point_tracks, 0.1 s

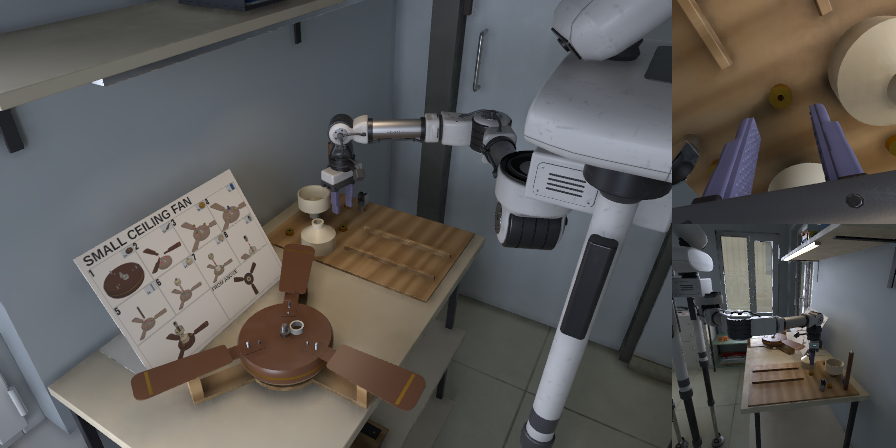R 18 -51 1403, 2 84 55, -72 39 -57, 40. Base. Camera 1624, -2 -84 -55
0: (341.0, 165.5, 1.337)
1: (349.4, 200.6, 1.420)
2: (333.8, 208.7, 1.386)
base: (0.000, 0.000, 0.000)

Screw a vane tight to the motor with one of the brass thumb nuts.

0: (341.5, 171.1, 1.348)
1: (350.0, 205.4, 1.431)
2: (334.2, 213.4, 1.398)
